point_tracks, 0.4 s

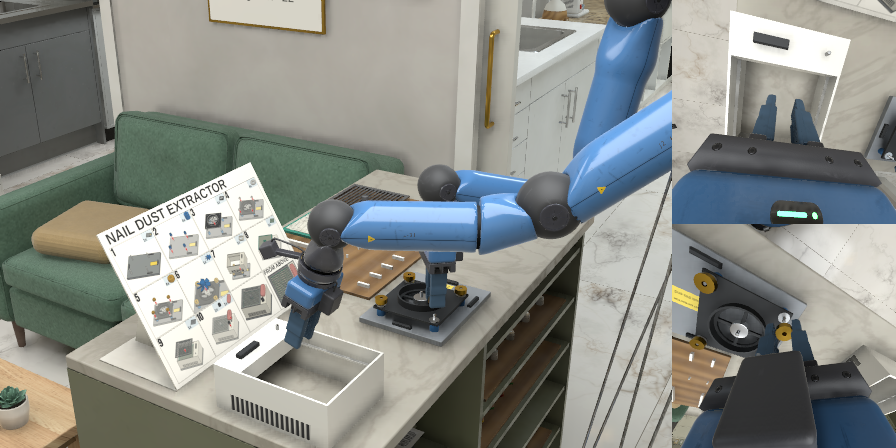R 186 136 1606, 2 91 40, 12 40 -91, 23. L -60 180 1408, -24 80 54, 54 -35 77, 24. Base. Camera 864, -2 -91 -40
0: (436.2, 237.6, 1.557)
1: (431.9, 290.5, 1.625)
2: (437.0, 301.4, 1.586)
10: (315.5, 276.6, 1.343)
11: (306.1, 327.0, 1.424)
12: (290.9, 339.1, 1.391)
base: (0.000, 0.000, 0.000)

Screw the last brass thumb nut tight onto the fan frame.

0: (435.9, 250.6, 1.569)
1: (432.1, 303.9, 1.632)
2: (435.9, 312.3, 1.602)
